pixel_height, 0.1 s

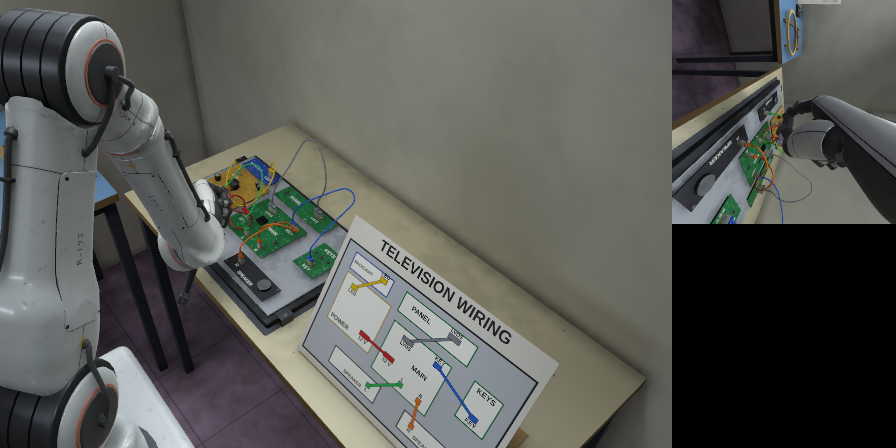R -206 832 906, 51 64 58, -75 0 66, 0, tips 47 111 134, 41 156 172, 8 57 91, -14 53 84, -31 53 77. Base. Camera 967, 0 67 74, 100 0 0

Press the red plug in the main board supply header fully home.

R239218151493493504500t500500500i500500500m500499500r500500500l501500500 B500500500
